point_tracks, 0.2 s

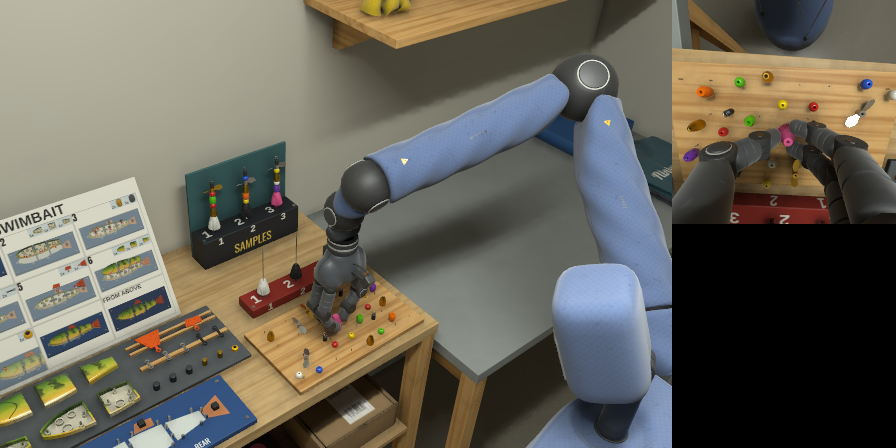R 3 188 1464, -5 81 59, -78 34 -53, 7, tips 0 -15 176, 15 16 178, -15 14 178. Base. Camera 1937, 5 -81 -59
0: (339.6, 269.8, 1.394)
1: (341.7, 312.5, 1.471)
2: (331.5, 317.9, 1.457)
3: (0.000, -0.015, 0.176)
4: (0.015, 0.016, 0.178)
5: (-0.015, 0.014, 0.178)
base: (0.000, 0.000, 0.000)

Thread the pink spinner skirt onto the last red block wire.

0: (340.0, 265.0, 1.389)
1: (340.8, 308.8, 1.464)
2: (333.1, 312.8, 1.454)
3: (0.000, -0.007, 0.173)
4: (0.015, 0.009, 0.176)
5: (-0.015, 0.009, 0.176)
